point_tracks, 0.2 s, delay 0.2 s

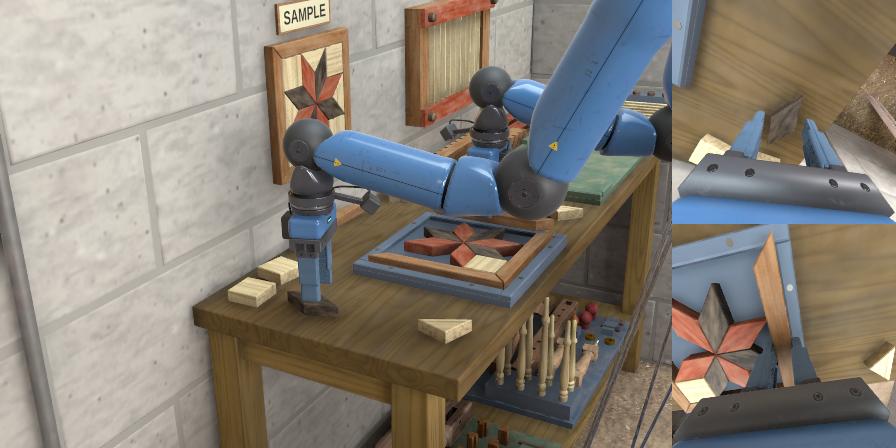R 279 -29 1500, 4 93 36, 53 -33 78, 24. L -30 93 1258, 4 93 35, -26 35 -90, 54. Base. Camera 580, -4 -93 -36
0: (488.3, 144.2, 1.456)
1: (481.9, 210.9, 1.482)
2: (491.1, 203.5, 1.517)
10: (311.5, 210.1, 1.215)
11: (308.9, 293.4, 1.225)
12: (322.3, 273.3, 1.291)
base: (0.000, 0.000, 0.000)

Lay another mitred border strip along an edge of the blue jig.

0: (488.0, 149.7, 1.460)
1: (482.0, 215.8, 1.488)
2: (490.4, 208.9, 1.519)
10: (311.9, 215.8, 1.218)
11: (309.2, 298.7, 1.228)
12: (322.5, 278.5, 1.294)
